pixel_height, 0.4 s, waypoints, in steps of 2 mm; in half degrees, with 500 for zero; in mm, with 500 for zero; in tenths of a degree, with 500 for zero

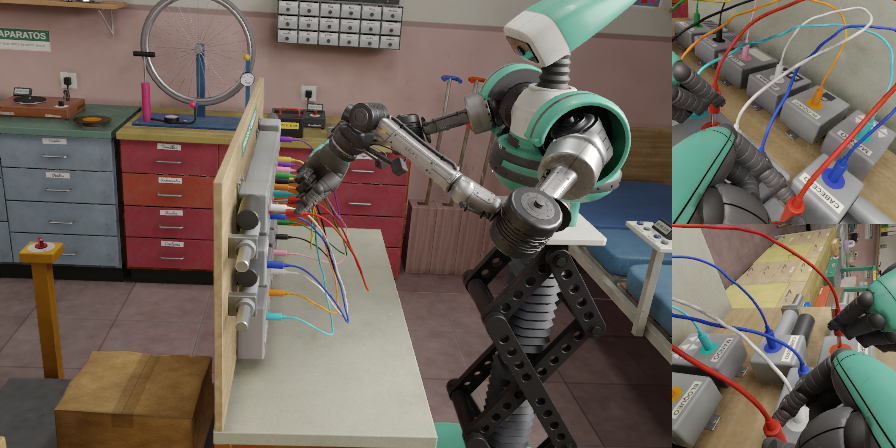R -48 465 1333, -68 74 -2, 3 0 -100, 2, tips 16 35 124, 17 59 125, 7 45 63, -10 43 56, -22 42 51. L -42 432 1171, -64 65 -41, 4 -50 -86, 3, tips 16 -33 124, 16 -58 125, 7 -44 64, -10 -43 57, -22 -42 51. Base. Camera 1590, 2 36 93, 100 -6 0

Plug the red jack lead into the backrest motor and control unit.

R296197563500500501498t501515495i501486495r500500500l500500500 L294209579500500500497t500493498i501507498m500500500r500500500l500500500 B500500500
